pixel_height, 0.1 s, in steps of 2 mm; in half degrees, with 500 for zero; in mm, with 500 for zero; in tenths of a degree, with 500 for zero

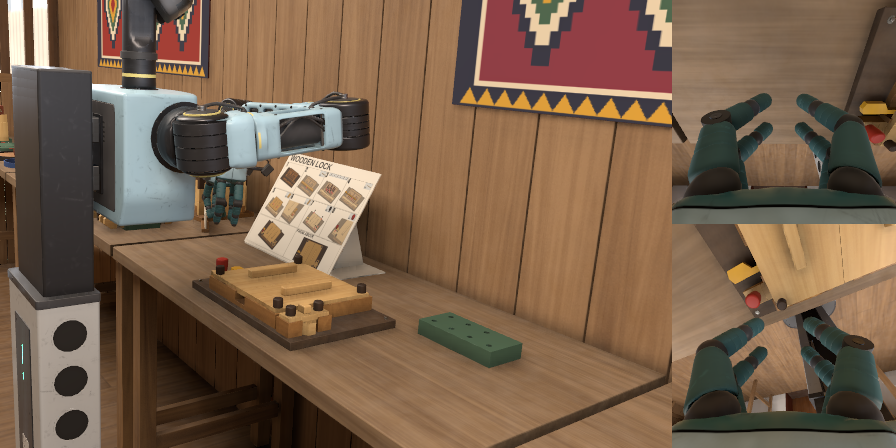R -223 325 1477, -10 99 -3, 24 0 -97, 40, tips 18 -28 131, 19 28 131, -19 28 131, -19 -28 131. L -273 379 1736, 0 100 0, 59 0 -81, 25, tips 18 20 131, 19 -21 131, -19 -21 131, -19 21 131. Base. Camera 1313, 1 22 98, 100 -6 0

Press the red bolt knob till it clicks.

R224215493500500500499i500500500m500500500r500500500 L219213467t500500500i500500500m500500500r500500500 B500500500
